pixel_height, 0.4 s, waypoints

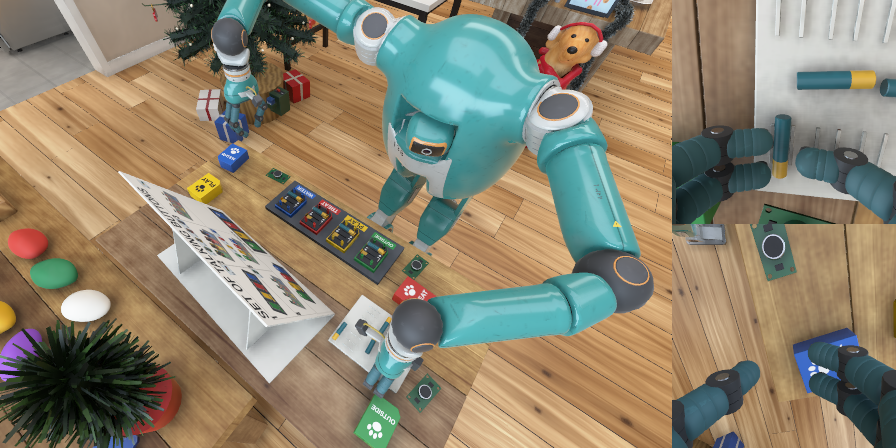R -217 579 733, 0 100 0, -71 0 -70, 32, tips 0 -25 145, 12 24 147, -12 25 147. L 122 692 136, -4 100 -6, 59 7 80, 14, tips 0 16 130, 12 -15 131, -12 -15 131. Base. Camera 711, 3 82 58, 100 -4 0

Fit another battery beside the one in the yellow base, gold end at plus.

R249125132500500499501t500500500i500500500m500500500 L383368011500500500492t500496500i500505500m500505500 B500500500
